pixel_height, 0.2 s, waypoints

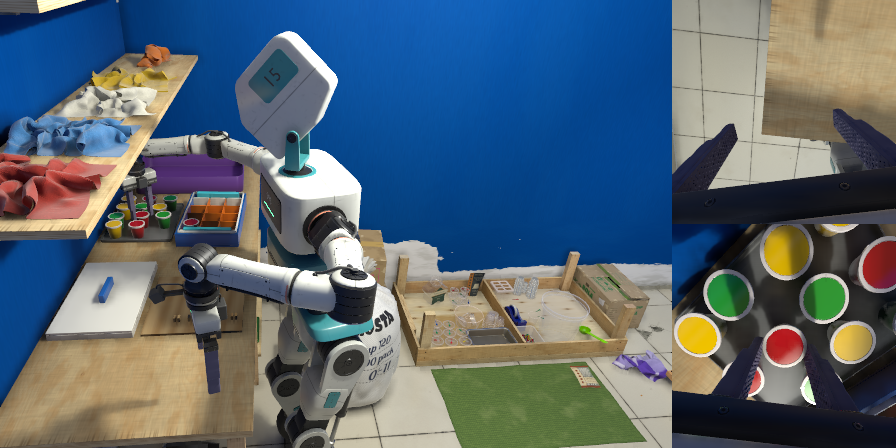R -683 895 1691, 0 100 0, 68 0 73, 55. L -237 794 822, 0 100 0, -37 0 93, 128. Base. Camera 956, 2 47 88, 100 -5 0

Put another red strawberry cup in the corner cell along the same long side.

R140207084500500500498 L207363162 B500500500
